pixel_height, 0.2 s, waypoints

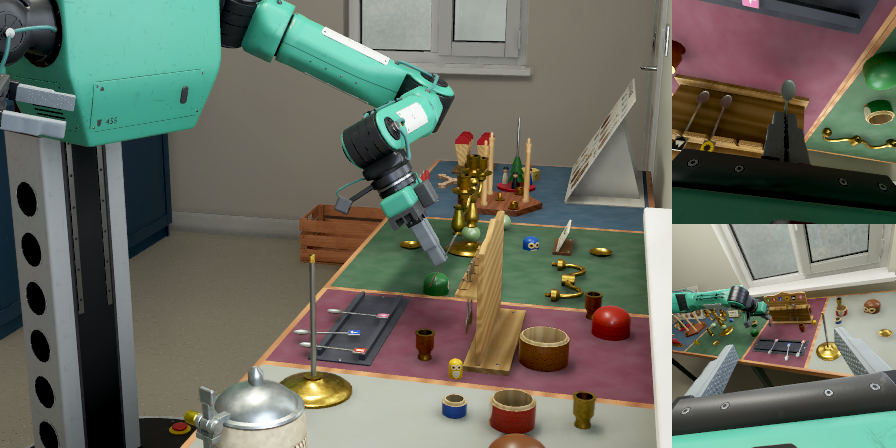R -352 202 1239, 96 23 17, 14 12 -98, 110. L 157 464 1461, 50 85 -16, 28 2 96, 2. Camera 566, 0 27 96, 100 1 0

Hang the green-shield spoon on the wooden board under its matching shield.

R059114364 L444252106496500482502
